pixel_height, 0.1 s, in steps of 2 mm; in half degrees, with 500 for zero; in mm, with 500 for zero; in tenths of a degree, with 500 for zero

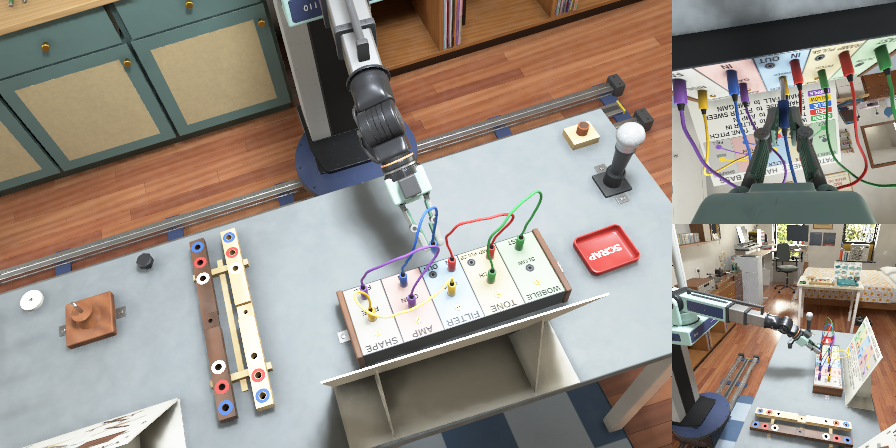R 40 965 587, 32 63 -71, 94 -15 30, 13. Base. Camera 1903, -12 83 55, 99 14 0

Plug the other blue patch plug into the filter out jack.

R430247464488504512487 B500500500
